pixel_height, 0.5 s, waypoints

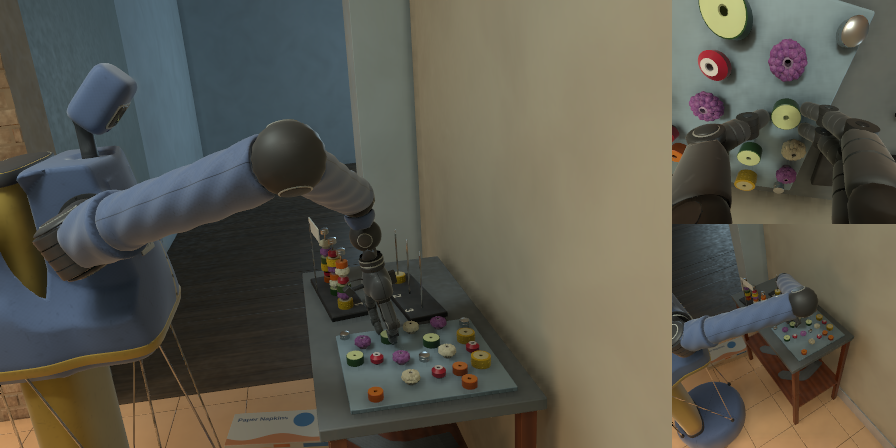R 66 693 1244, 14 99 2, -25 1 97, 39, tips 0 -31 177, 15 31 178, -15 31 178. Base. Camera 736, -3 31 95, 100 9 0

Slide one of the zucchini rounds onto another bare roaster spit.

R387332036500500500478t500512497i500491498m500491499 B500500500
